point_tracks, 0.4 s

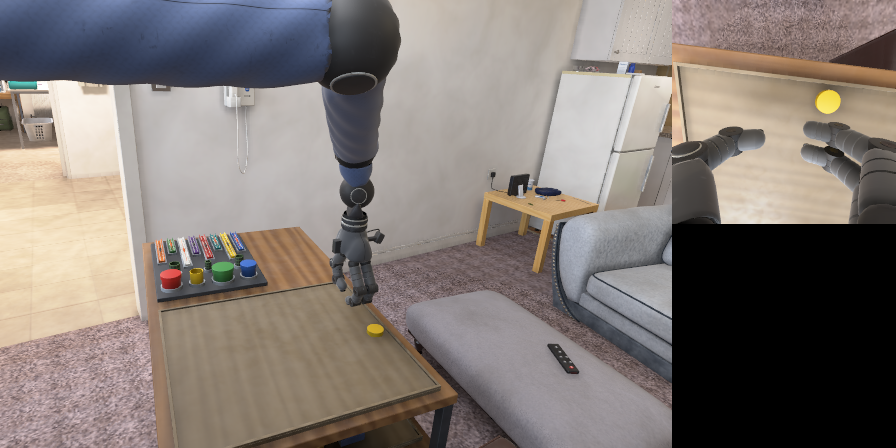R 31 173 1069, -6 93 36, 45 35 -82, 42, tips 0 -33 159, 15 31 160, -15 31 160. Base. Camera 616, 5 -93 -35
0: (351.2, 249.4, 1.026)
1: (341.7, 288.6, 1.095)
2: (353.9, 300.9, 1.043)
3: (0.000, -0.033, 0.159)
4: (0.015, 0.031, 0.160)
5: (-0.015, 0.031, 0.160)
base: (0.000, 0.000, 0.000)

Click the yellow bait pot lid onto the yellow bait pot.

0: (378.2, 268.4, 0.996)
1: (368.8, 307.4, 1.066)
2: (379.1, 321.6, 1.011)
5: (-0.015, 0.032, 0.160)
